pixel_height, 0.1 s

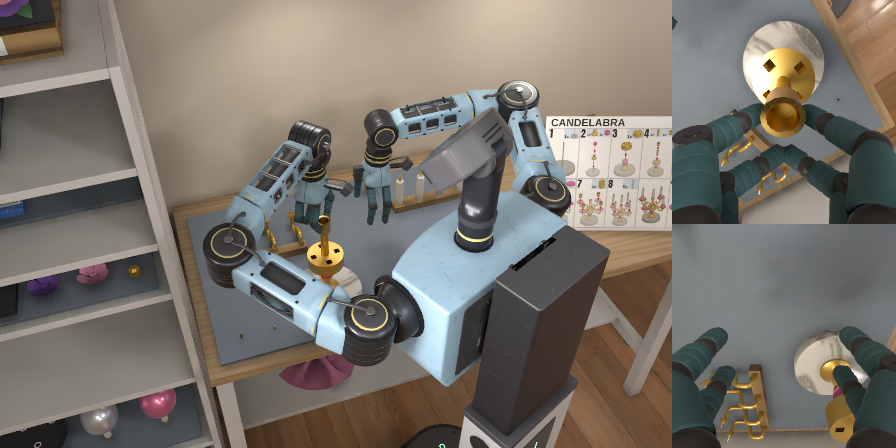R 57 1107 1262, -9 100 -3, 28 0 -96, 88, tips 19 -52 131, 19 52 132, -19 51 131, -19 -52 132. L -73 1032 1126, 0 100 0, -37 0 -93, 23, tips 18 19 129, 19 -20 130, -19 -5 126, -19 5 125. Base. Camera 1285, -2 68 73, 100 3 0

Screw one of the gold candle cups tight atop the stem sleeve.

R370204178500500500501t500500500i500501500m500500500r500500500 L315221252500495500497t500501500i500498500m500498500r500501500 B500500500
